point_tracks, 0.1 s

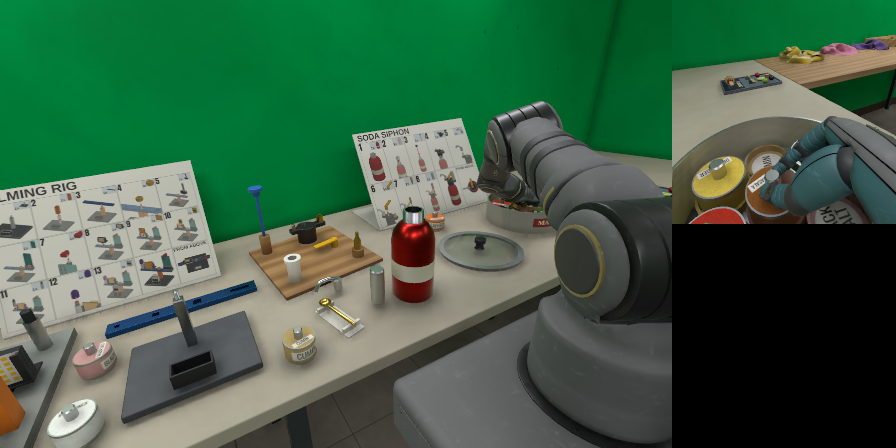R 541 -60 926, 31 31 90, 94 7 -34, 5, tips 14 27 104, 13 50 105, 5 38 52. Base. Camera 415, -8 -91 -40
0: (534.5, 184.6, 0.818)
1: (519.2, 202.0, 0.930)
2: (529.0, 202.3, 0.922)
3: (0.014, 0.027, 0.104)
4: (0.013, 0.050, 0.105)
5: (0.005, 0.038, 0.052)
base: (0.000, 0.000, 0.000)

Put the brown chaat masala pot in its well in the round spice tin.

0: (534.6, 184.9, 0.818)
1: (519.0, 202.2, 0.931)
2: (529.3, 202.6, 0.922)
3: (0.014, 0.026, 0.104)
4: (0.014, 0.050, 0.105)
